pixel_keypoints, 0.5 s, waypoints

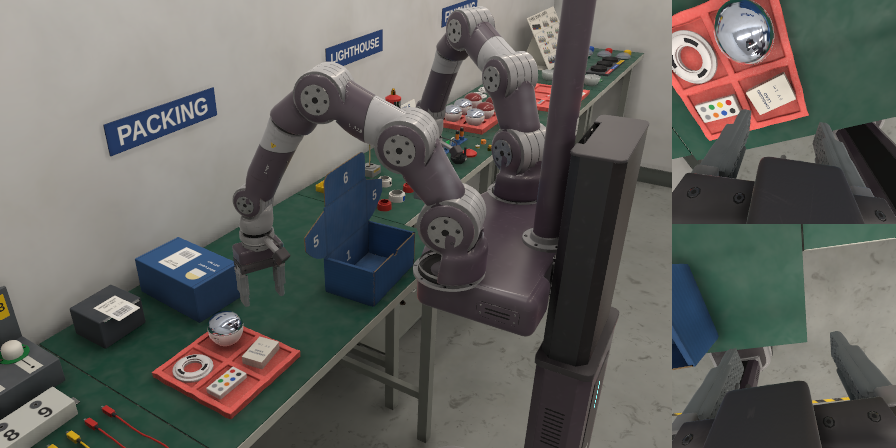R 254 -101 1763, 3 88 48, 52 -42 74, 94. L -156 147 1335, 2 88 47, 88 -24 40, 68. Base. Camera 911, -3 -88 -47

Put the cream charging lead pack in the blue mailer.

R591385500581456500597433500 L419553502444627485405625520 B500500500
